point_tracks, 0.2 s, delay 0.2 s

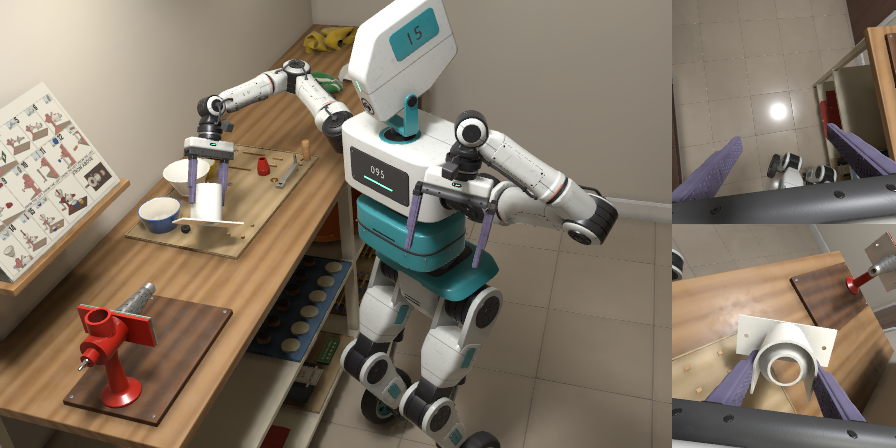R -352 -63 2104, -3 100 -8, -83 -8 -55, 73. L 215 55 1559, -16 91 39, -94 -26 23, 128. Base. Camera 1264, -7 -82 -56
0: (207.8, 156.1, 2.114)
1: (221.2, 201.3, 2.130)
2: (189.8, 198.1, 2.078)
10: (454.3, 195.6, 1.512)
11: (406.3, 240.8, 1.576)
12: (477.5, 260.3, 1.542)
base: (0.000, 0.000, 0.000)

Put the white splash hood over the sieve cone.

0: (204.5, 172.7, 2.074)
1: (213.2, 218.0, 2.051)
2: (182.6, 211.5, 2.022)
10: (454.3, 195.6, 1.512)
11: (406.3, 240.8, 1.576)
12: (477.5, 260.4, 1.542)
